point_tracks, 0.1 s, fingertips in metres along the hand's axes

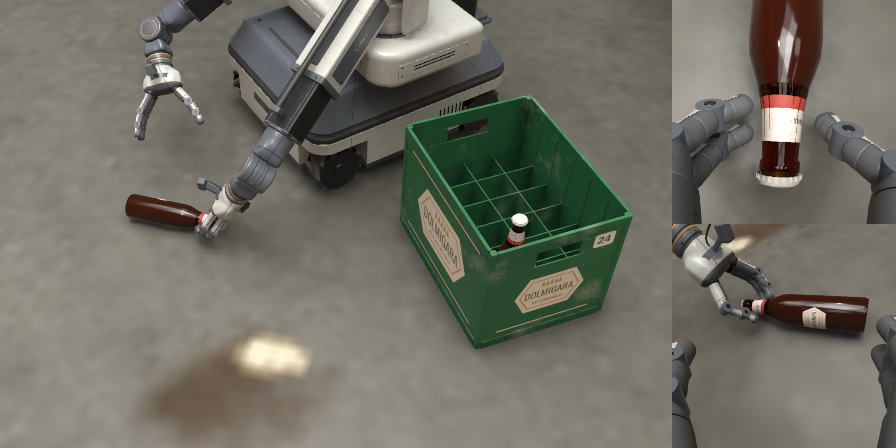R -393 -231 2003, 18 95 -26, -97 22 10, 126, tips 0 -75 146, 12 74 147, -12 74 147. L -293 -11 1967, -52 38 76, 27 -78 57, 44, tips 0 31 145, 12 -30 146, -12 -30 146. Camera 1436, -1 -70 -72
0: (161.3, 78.7, 2.035)
1: (197.5, 117.7, 1.996)
2: (138.4, 131.8, 2.011)
3 thumb: (0.000, -0.075, 0.146)
4 index: (0.012, 0.074, 0.147)
5 middle: (-0.012, 0.074, 0.147)
10: (230.2, 197.3, 1.875)
11: (212.9, 207.8, 1.985)
12: (203.1, 229.3, 1.948)
13 thumb: (0.000, 0.031, 0.145)
14 index: (0.012, -0.030, 0.146)
15 middle: (-0.012, -0.030, 0.146)

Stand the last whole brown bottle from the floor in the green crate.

0: (161.3, 78.7, 2.035)
1: (197.6, 117.7, 1.996)
2: (138.5, 131.8, 2.011)
10: (230.0, 197.9, 1.878)
11: (212.9, 208.2, 1.989)
12: (203.0, 230.0, 1.951)
13 thumb: (0.000, 0.032, 0.145)
14 index: (0.012, -0.031, 0.146)
15 middle: (-0.012, -0.031, 0.147)
